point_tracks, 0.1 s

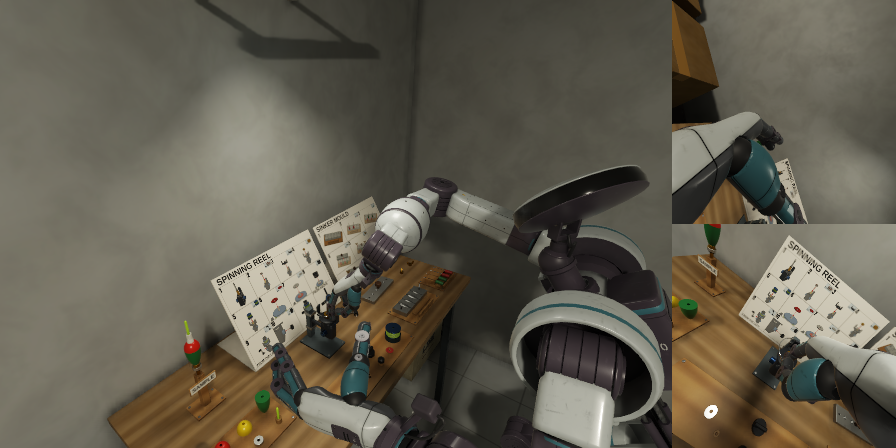R 55 274 1022, 19 92 35, -81 -5 59, 0, tips 45 96 117, 40 128 152, 7 50 80. L -22 194 565, -14 -51 85, 96 -28 -1, 119, tips 21 14 152, 30 -130 154, 6 -130 154. Base. Camera 817, -3 -91 -41
0: (346.4, 281.1, 0.980)
1: (356.7, 317.0, 1.016)
2: (351.0, 315.5, 1.028)
3: (0.045, 0.096, 0.117)
4: (0.040, 0.128, 0.152)
5: (0.007, 0.050, 0.080)
10: (331.3, 415.2, 0.463)
11: (362.6, 330.6, 0.564)
12: (280.4, 354.6, 0.565)
13: (0.021, 0.014, 0.152)
14: (0.030, -0.130, 0.154)
15: (0.006, -0.130, 0.154)
base: (0.000, 0.000, 0.000)

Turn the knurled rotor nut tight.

0: (342.8, 281.8, 0.979)
1: (353.3, 317.7, 1.015)
2: (347.6, 316.3, 1.027)
3: (0.044, 0.096, 0.118)
4: (0.043, 0.131, 0.151)
10: (331.0, 414.9, 0.463)
11: (362.3, 330.5, 0.564)
12: (280.2, 354.4, 0.566)
13: (0.021, 0.013, 0.152)
base: (0.000, 0.000, -0.001)
